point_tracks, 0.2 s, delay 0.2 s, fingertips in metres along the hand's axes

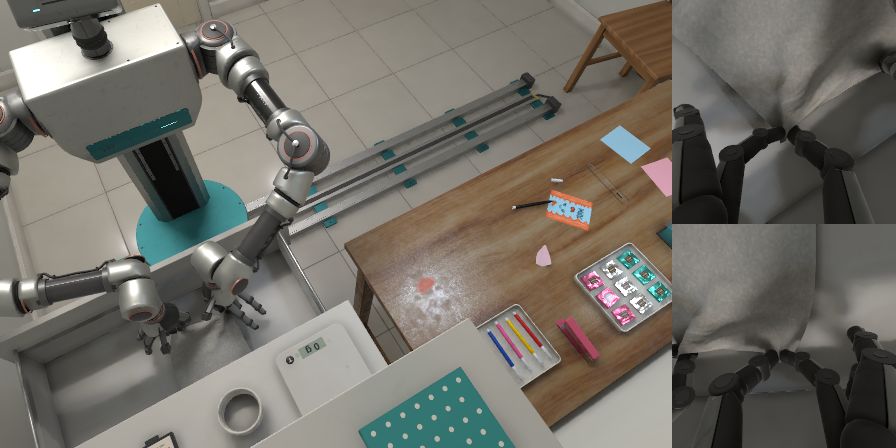R -425 278 1232, 3 47 88, -89 41 -19, 0, tips 0 -15 144, 23 77 145, 0 2 146, -23 87 141. L -299 234 1271, -4 64 77, -96 -25 15, 0, tips 0 11 145, 23 -96 135, 0 -6 143, -23 -99 132. Base. Camera 1857, 1 -49 -87
0: (156.7, 315.1, 1.126)
1: (176.9, 327.0, 1.234)
2: (169.6, 330.4, 1.230)
3 thumb: (0.000, -0.015, 0.144)
4 index: (0.023, 0.077, 0.145)
5 middle: (0.000, 0.002, 0.146)
6 ring: (-0.023, 0.087, 0.141)
10: (218.1, 285.6, 1.179)
11: (221.3, 308.1, 1.273)
12: (228.1, 310.2, 1.270)
13 thumb: (0.000, 0.011, 0.145)
14 index: (0.023, -0.096, 0.135)
15 middle: (0.000, -0.006, 0.143)
16 ring: (-0.023, -0.099, 0.132)
base: (0.000, 0.000, 0.000)

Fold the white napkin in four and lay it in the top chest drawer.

0: (152.7, 307.1, 1.138)
1: (173.7, 319.0, 1.246)
2: (166.8, 323.0, 1.242)
3 thumb: (0.000, 0.021, 0.121)
4 index: (0.023, 0.078, 0.145)
5 middle: (0.000, -0.043, 0.103)
6 ring: (-0.023, 0.089, 0.140)
10: (215.6, 277.9, 1.181)
11: (217.4, 298.0, 1.279)
12: (224.4, 299.8, 1.278)
13 thumb: (0.000, 0.006, 0.143)
14 index: (0.023, -0.101, 0.131)
15 middle: (0.000, 0.002, 0.139)
16 ring: (-0.023, -0.098, 0.133)
